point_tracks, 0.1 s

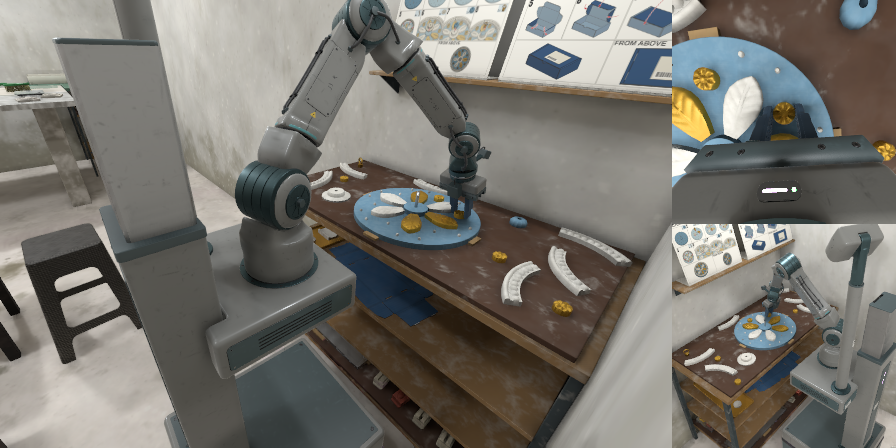R 359 -38 911, 22 74 64, 63 39 -66, 31. Base. Camera 458, 2 -87 -49
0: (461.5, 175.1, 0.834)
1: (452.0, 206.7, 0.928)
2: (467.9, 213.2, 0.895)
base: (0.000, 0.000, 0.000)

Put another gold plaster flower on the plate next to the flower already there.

0: (461.0, 177.5, 0.837)
1: (453.1, 209.4, 0.928)
2: (465.9, 214.7, 0.901)
